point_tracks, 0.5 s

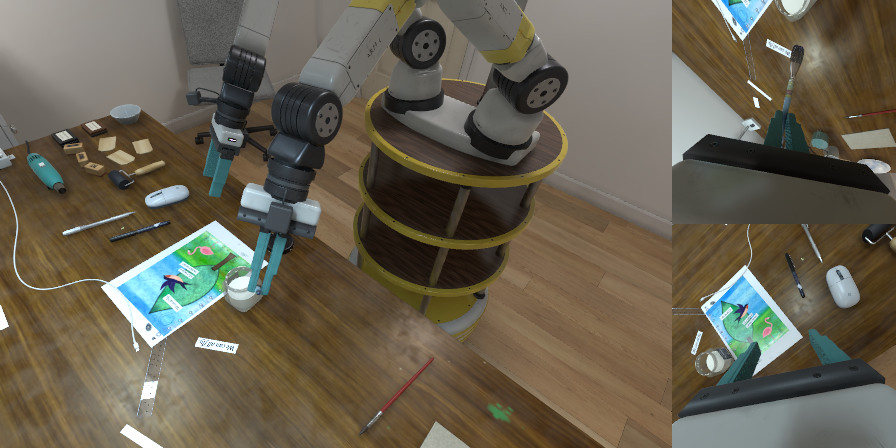R -285 -99 896, -38 82 43, -38 -57 73, 84. L -116 91 593, -29 93 24, 95 26 17, 8. Camera 1448, 5 -72 -69
0: (225.0, 132.3, 0.844)
1: (215.1, 191.3, 0.858)
2: (208.2, 169.5, 0.934)
10: (279.4, 209.3, 0.564)
11: (268.0, 284.7, 0.595)
12: (249.8, 280.4, 0.591)

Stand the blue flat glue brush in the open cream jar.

10: (232.7, 186.7, 0.615)
11: (221.3, 258.5, 0.638)
12: (208.0, 252.6, 0.644)
